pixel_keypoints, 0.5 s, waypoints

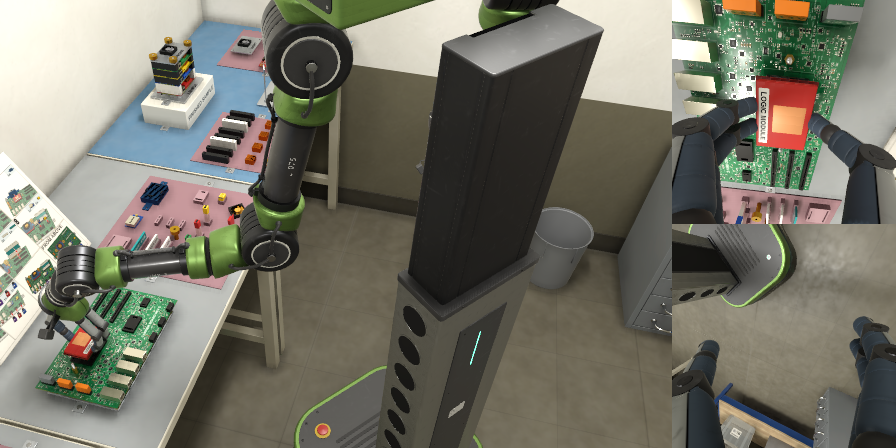R 306 -51 1784, -2 90 44, -11 -44 89, 126, tips 0 -75 146, 12 74 147, -12 74 147. L -519 235 1274, 4 72 69, -97 -15 20, 45, tips 0 31 144, 12 -32 146, -12 -32 146. Base. Camera 2000, 2 -72 -70

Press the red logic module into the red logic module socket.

R609413500i500500500m500500500 L229615501238667499259673502t500466487i500531490m500531490 B500500500
